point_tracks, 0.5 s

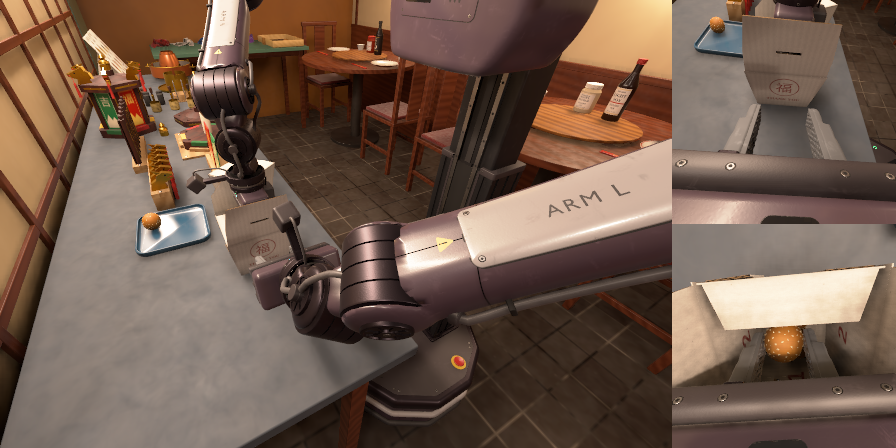R -166 26 639, 0 81 58, -48 -51 71, 38. L -92 54 484, -43 -12 90, 88 -28 39, 46. Base. Camera 1237, 2 -79 -61
0: (246.9, 185.0, 0.569)
1: (260.8, 242.9, 0.618)
2: (252.7, 228.1, 0.660)
10: (302.2, 277.7, 0.376)
11: (296.5, 250.4, 0.496)
12: (257.0, 263.8, 0.471)
base: (0.000, 0.000, 0.000)

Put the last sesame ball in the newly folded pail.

0: (247.6, 184.9, 0.570)
1: (262.2, 244.5, 0.614)
2: (252.4, 226.6, 0.665)
10: (302.5, 277.8, 0.376)
11: (296.6, 250.5, 0.496)
12: (257.1, 263.8, 0.470)
